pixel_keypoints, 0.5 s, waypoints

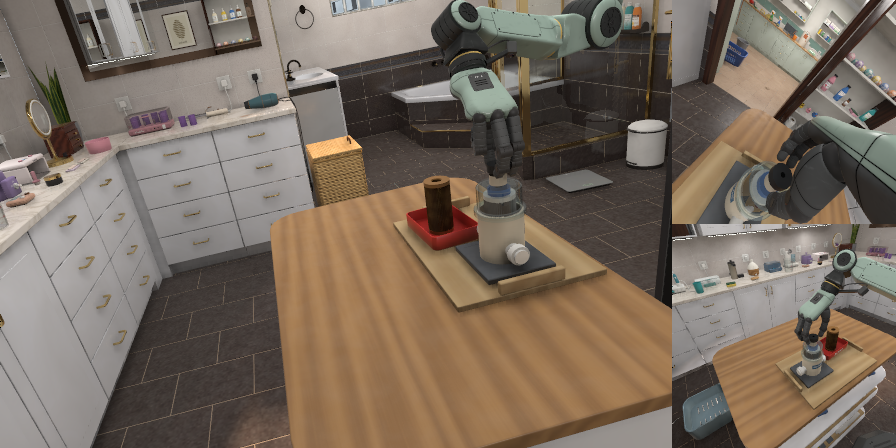R 286 -109 841, 17 91 39, 7 38 -92, 48, tips 19 22 149, 31 89 150, 8 90 149, -13 49 79. Camera 1271, -18 -90 -39

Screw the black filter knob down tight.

R656305500647405481672407519t500513500i500488500m500488500r500500500
